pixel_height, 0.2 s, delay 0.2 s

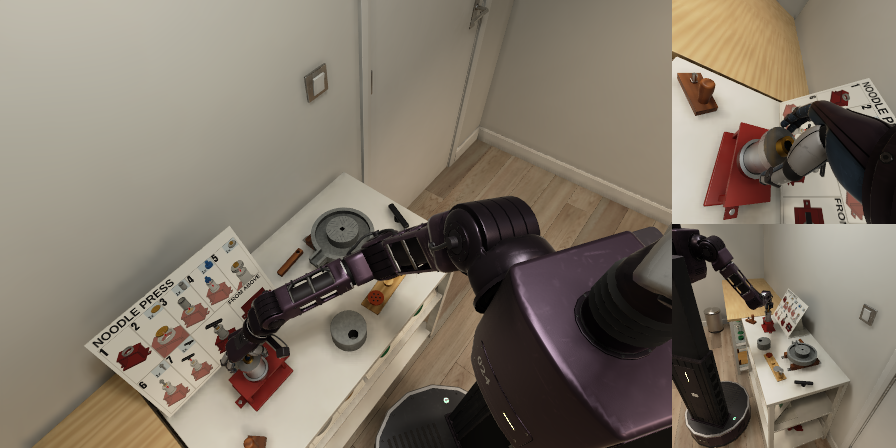R -269 933 299, 0 100 1, -93 0 -38, 66, tips 13 0 105, 20 78 105, 5 78 105, -8 34 55, -18 33 48. Base. Camera 1097, -5 80 59, 100 7 0

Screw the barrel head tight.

R247358165499429500484t500508500i500493500m500491500r500500500l500500501 B500500500
